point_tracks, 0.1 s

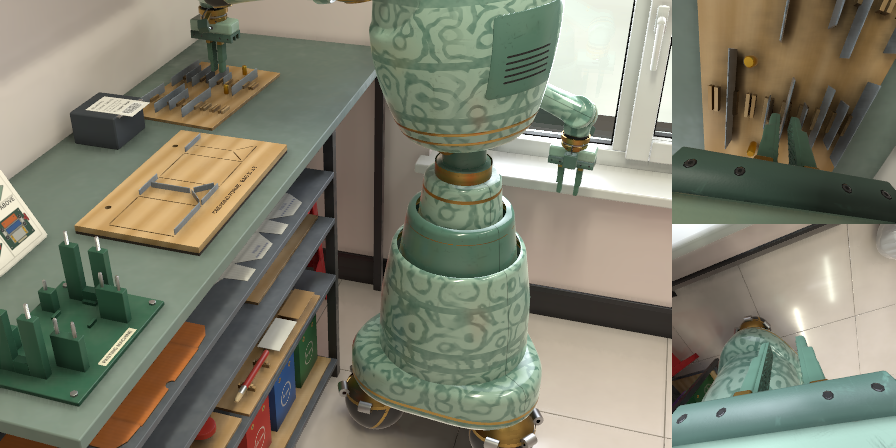R 586 -90 2247, 0 85 52, 92 21 -34, 30. L -289 -388 2185, 1 85 53, -92 -19 34, 12. Base. Camera 1652, -2 -85 -52
0: (573.2, 144.8, 2.184)
1: (556.8, 185.6, 2.255)
2: (576.7, 189.4, 2.238)
10: (213.1, 18.0, 2.121)
11: (211.7, 64.4, 2.190)
12: (223.1, 66.2, 2.179)
base: (0.000, 0.000, 0.000)

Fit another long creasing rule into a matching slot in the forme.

0: (573.2, 144.8, 2.185)
1: (556.7, 185.6, 2.255)
2: (576.6, 189.4, 2.238)
10: (213.3, 24.6, 2.130)
11: (211.8, 70.9, 2.198)
12: (223.1, 72.6, 2.188)
